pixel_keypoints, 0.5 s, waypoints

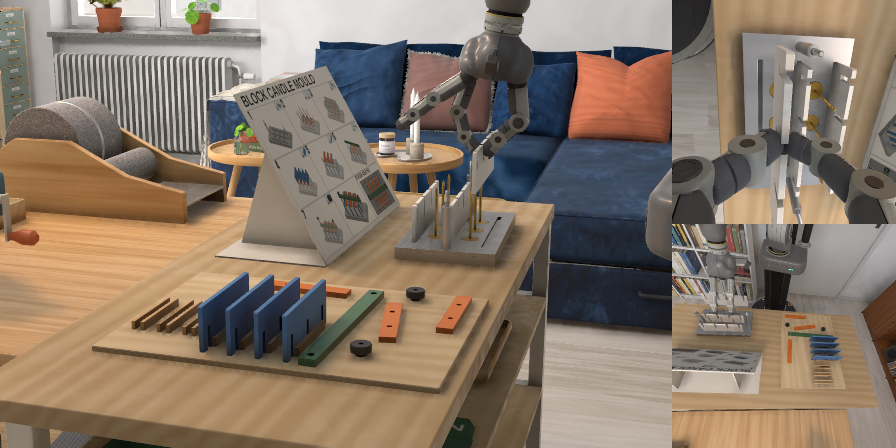R 233 -129 1668, -13 94 31, -95 -21 23, 0, tips 0 -13 175, 30 127 155, 0 9 177, -30 126 155. Camera 1264, -1 -97 -26

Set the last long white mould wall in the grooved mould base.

R665339524659447524647444524t500521489i500501500m500467481r500501500
